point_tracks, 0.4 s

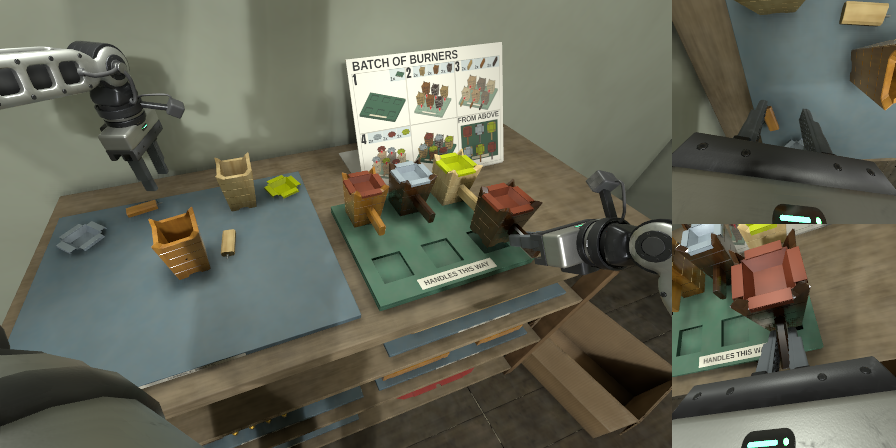R 330 27 548, -24 0 97, 95 -22 23, 13. L -361 -96 618, 0 70 71, 1 71 -70, 46. Base. Head 26 45. Camera 1339, 0 -71 -71
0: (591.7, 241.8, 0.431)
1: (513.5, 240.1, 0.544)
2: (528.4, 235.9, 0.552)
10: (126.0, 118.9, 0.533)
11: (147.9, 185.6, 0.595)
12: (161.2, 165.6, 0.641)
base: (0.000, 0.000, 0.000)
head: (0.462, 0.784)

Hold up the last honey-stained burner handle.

0: (591.7, 241.9, 0.431)
1: (516.4, 239.1, 0.545)
2: (525.5, 236.6, 0.550)
10: (111.1, 135.8, 0.584)
11: (140.8, 194.5, 0.649)
12: (138.1, 177.8, 0.690)
